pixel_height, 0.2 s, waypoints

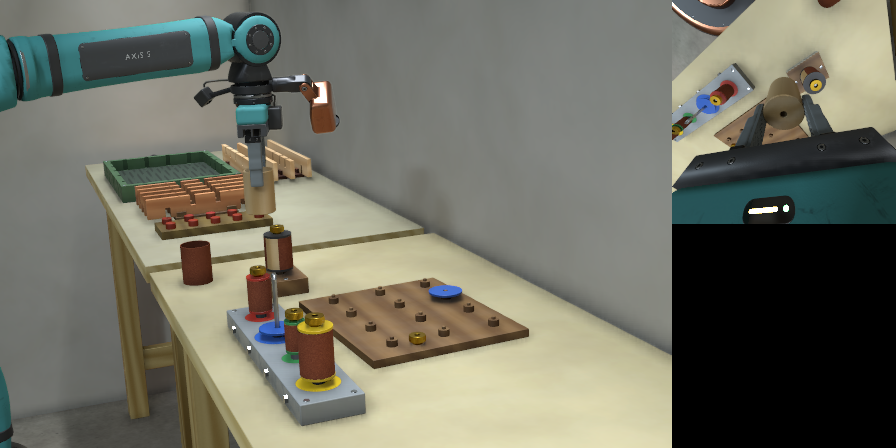R -144 299 1578, 0 100 1, 1 -1 100, 49. Camera 517, -1 24 97, 100 5 0

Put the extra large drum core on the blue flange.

R263190215500489500490
